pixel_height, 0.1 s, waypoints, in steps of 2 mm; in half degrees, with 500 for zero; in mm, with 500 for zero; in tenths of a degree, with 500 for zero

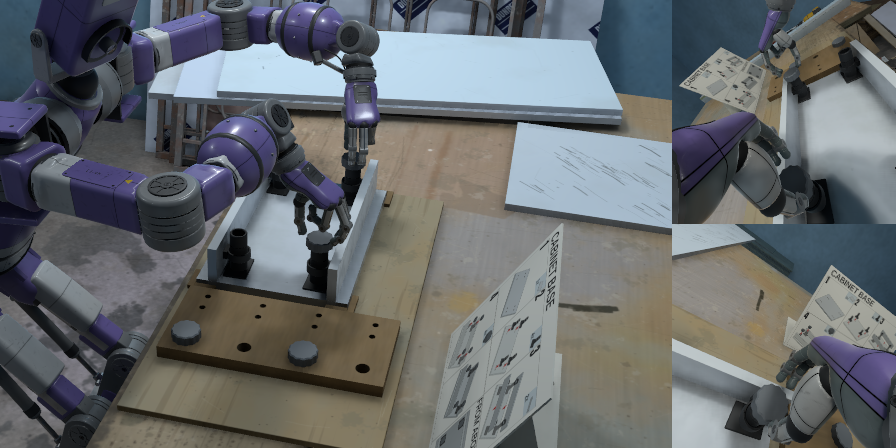R 20 1019 1531, 0 100 0, 92 0 -39, 47, tips 12 14 124, 25 76 126, 7 76 125, -10 41 58. L 81 1019 1823, 0 100 0, -15 0 99, 48, tips 21 -13 124, 23 -76 125, 5 -75 125, -10 -41 57. Base. Camera 1941, 3 55 84, 100 -5 0

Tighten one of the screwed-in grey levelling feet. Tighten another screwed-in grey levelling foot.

R318232468500486500520t502489500i499512500m500513500r500499505 L342153468500502500519t496510500i500488500m500487500r500501506 B500500500
